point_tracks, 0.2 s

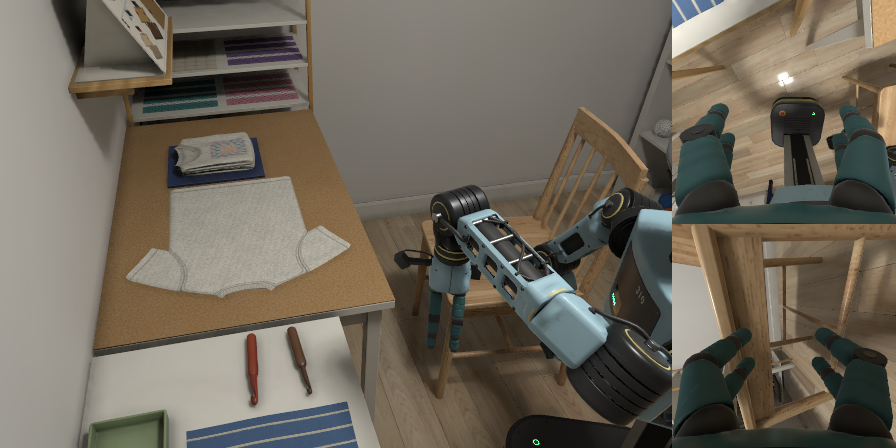R 633 319 1659, -9 -26 96, 4 96 27, 66, tips 19 -41 131, 19 41 131, -19 41 131, -19 -42 131. L 186 156 976, 0 80 60, 16 -59 79, 112, tips 19 66 131, 19 -66 131, -19 -66 131, -19 66 131. Base. Camera 1640, 0 -80 -60
0: (569.3, 350.7, 1.543)
1: (550.5, 317.8, 1.647)
2: (548.5, 344.3, 1.670)
3: (0.019, -0.041, 0.131)
4: (0.019, 0.041, 0.131)
5: (-0.019, 0.041, 0.131)
6: (-0.019, -0.042, 0.131)
10: (450.4, 260.1, 0.904)
11: (442.6, 286.7, 1.028)
12: (441.5, 341.4, 0.924)
13: (0.019, 0.066, 0.131)
14: (0.019, -0.066, 0.131)
15: (-0.019, -0.066, 0.131)
16: (-0.019, 0.066, 0.131)
base: (0.000, 0.000, 0.000)

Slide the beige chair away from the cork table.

0: (569.5, 350.5, 1.544)
1: (550.6, 317.5, 1.648)
2: (548.7, 344.7, 1.671)
3: (0.019, -0.043, 0.131)
4: (0.019, 0.043, 0.131)
5: (-0.019, 0.043, 0.131)
6: (-0.019, -0.043, 0.131)
10: (450.4, 260.1, 0.904)
11: (442.6, 286.7, 1.028)
12: (441.4, 341.4, 0.924)
